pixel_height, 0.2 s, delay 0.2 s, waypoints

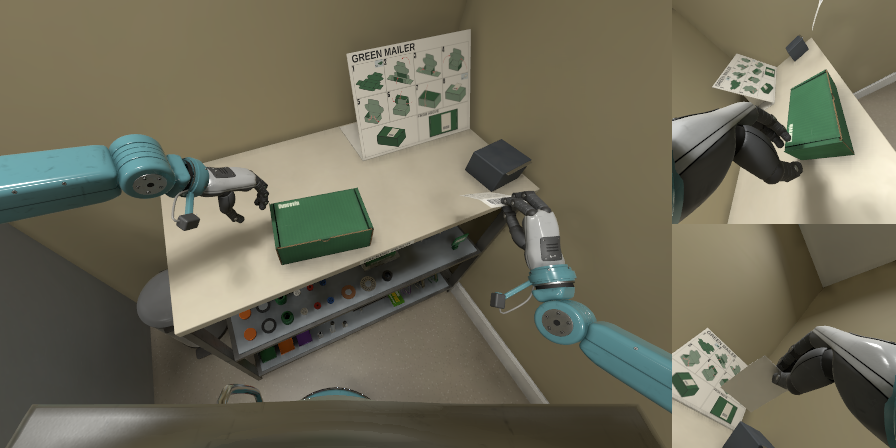R 340 433 355, -6 34 94, -4 -94 34, 0, tips 16 43 123, 20 53 125, 5 54 124. L -181 466 368, 3 100 5, -72 6 -69, 35, tips 15 -22 124, 21 -72 125, 4 -72 125. Base. Head 0 54. Camera 623, 0 81 58, 100 0 0

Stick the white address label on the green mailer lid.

R464197190500504502501t501512495i500492497m500496498 L267198148497536504500t500500500i500501500m500500500 B500500500 E498497
